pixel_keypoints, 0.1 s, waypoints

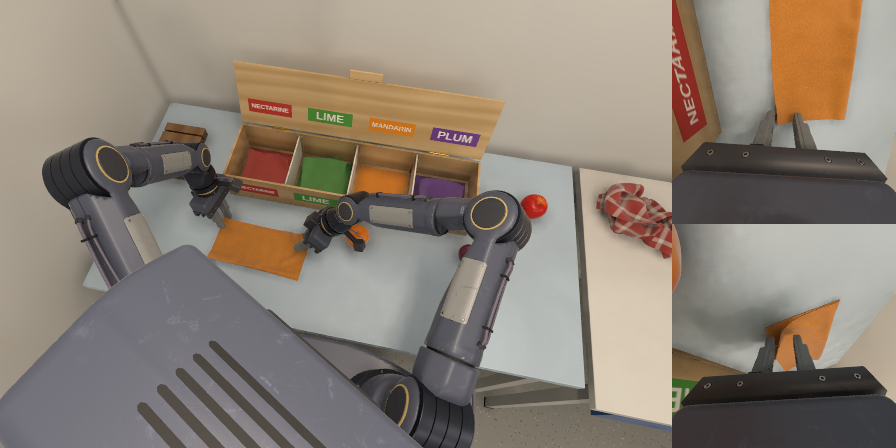R -90 48 1057, -61 37 70, -32 70 -64, 26. L -301 -13 1089, 12 61 78, -32 77 -55, 26. Base. Camera 1003, 0 -43 -90

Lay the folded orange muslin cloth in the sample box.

R491497498469510503463530506 L371447496386498504393477501 B500500500
